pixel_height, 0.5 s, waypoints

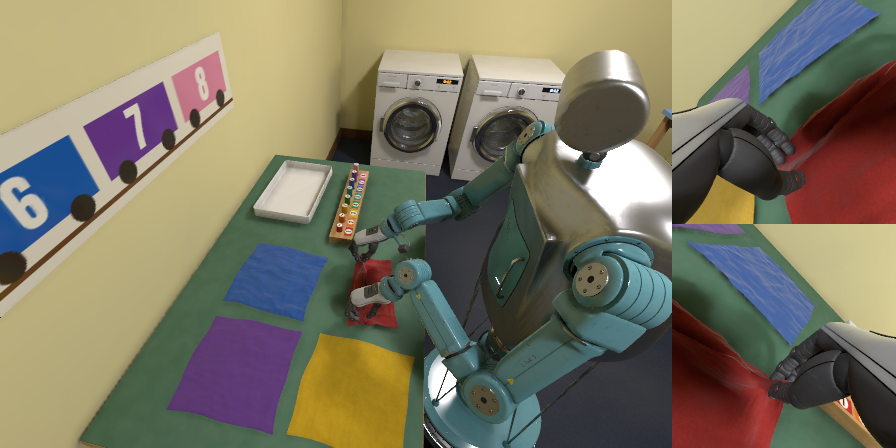R 90 784 727, -6 100 1, -98 -6 20, 0, tips 15 43 124, 21 56 126, 4 60 124. L 80 799 530, 0 100 0, 100 0 -2, 19, tips 16 -30 124, 21 -65 125, 4 -64 125. Base. Camera 818, 0 66 75, 100 -1 0

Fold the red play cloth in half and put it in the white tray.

Rt501513495i499490496m500498499 L360314018500500500488t500494500i500506500m500508500 B500500500
